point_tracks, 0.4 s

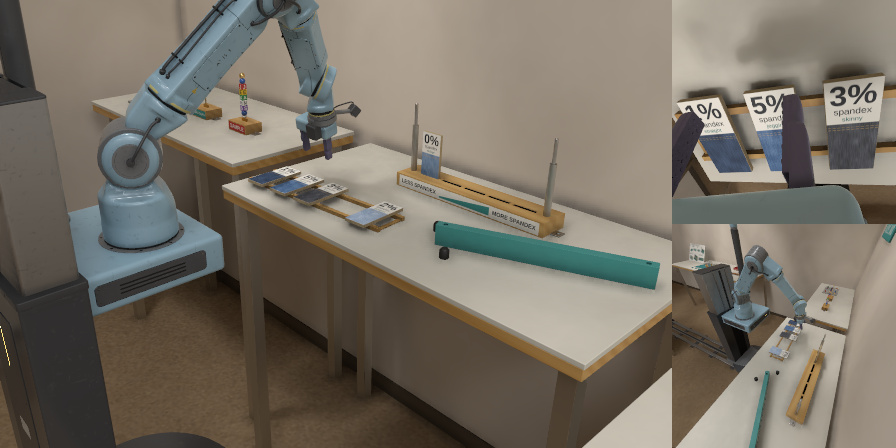R -23 -173 1663, 10 80 59, 72 35 -60, 66. Base. Camera 616, 0 -91 -41
0: (320.2, 108.4, 1.592)
1: (313.5, 147.6, 1.689)
2: (338.3, 157.6, 1.637)
base: (0.000, 0.000, 0.000)

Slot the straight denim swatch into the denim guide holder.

0: (295.5, 110.8, 1.650)
1: (279.8, 155.1, 1.714)
2: (302.8, 162.8, 1.658)
